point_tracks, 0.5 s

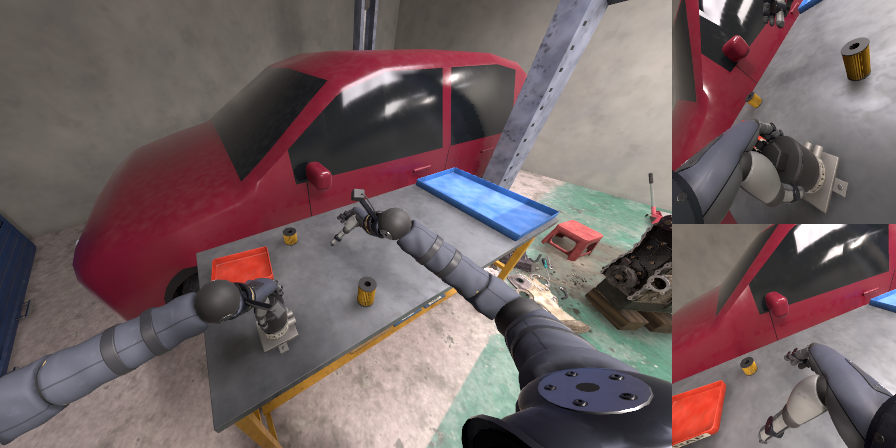R 6 17 686, -70 46 54, 20 -60 77, 96, tips 15 -12 123, 21 106 124, 4 106 125, -13 107 122, -28 104 102. L -173 229 595, 0 79 61, -20 60 -77, 69, tips 16 -7 125, 22 -90 125, 4 -91 125, -13 -84 122, -28 -85 109. Base. Camera 656, 0 -79 -62
0: (367.4, 209.0, 0.621)
1: (333.0, 241.0, 0.641)
2: (340.3, 217.3, 0.731)
3: (0.015, -0.012, 0.123)
4: (0.021, 0.106, 0.124)
5: (0.004, 0.106, 0.125)
6: (-0.013, 0.107, 0.122)
7: (-0.028, 0.104, 0.102)
10: (260.7, 280.6, 0.521)
11: (262.5, 325.0, 0.561)
12: (276.6, 294.9, 0.629)
13: (0.016, -0.007, 0.125)
14: (0.022, -0.090, 0.125)
15: (0.004, -0.091, 0.125)
16: (-0.013, -0.084, 0.122)
17: (-0.028, -0.085, 0.109)
base: (0.000, 0.000, 0.000)

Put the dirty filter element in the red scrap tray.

0: (367.2, 209.0, 0.621)
1: (332.8, 241.0, 0.641)
2: (340.2, 217.3, 0.731)
10: (260.1, 278.3, 0.519)
11: (272.0, 319.3, 0.566)
12: (266.5, 296.1, 0.619)
13: (0.018, -0.059, 0.110)
14: (0.020, -0.056, 0.120)
15: (0.004, -0.070, 0.122)
16: (-0.012, -0.078, 0.121)
